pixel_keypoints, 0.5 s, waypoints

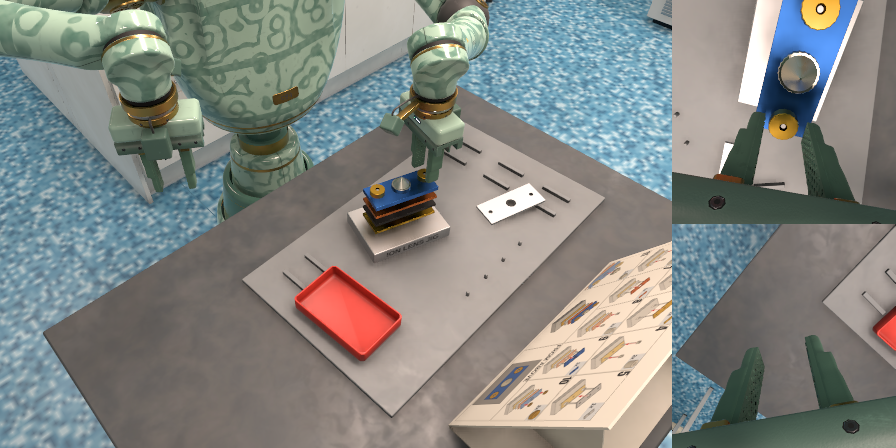R -230 -63 820, 1 66 75, 99 -12 9, 36. L 147 -94 950, 3 67 74, -45 -66 61, 32. Base. Camera 1668, -2 -67 -74

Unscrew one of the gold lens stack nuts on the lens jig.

R400360563395450563431455549 L593331506580411499594427513 B500500500
